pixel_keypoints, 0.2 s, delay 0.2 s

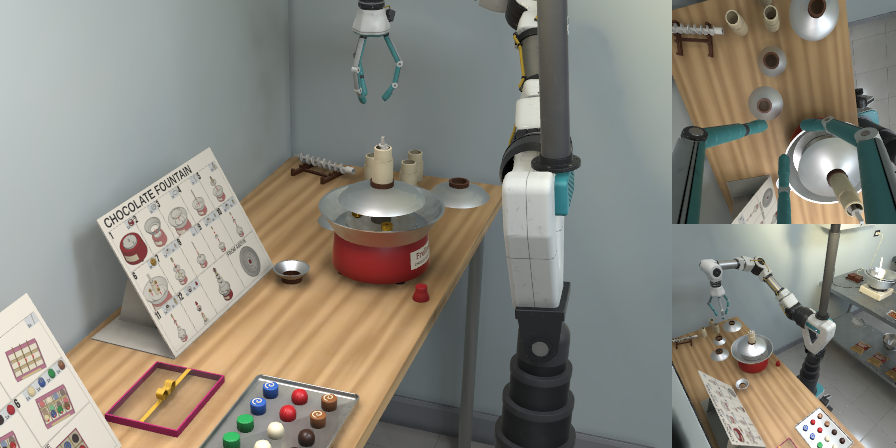R 80 -297 2455, 1 92 40, 45 36 -82, 50, tips 0 -31 199, 27 15 200, -27 16 199. Base. Camera 1078, 0 -91 -42

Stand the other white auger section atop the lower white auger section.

R533231498526300499541313497t500500500i500500500m500500500 B496481518
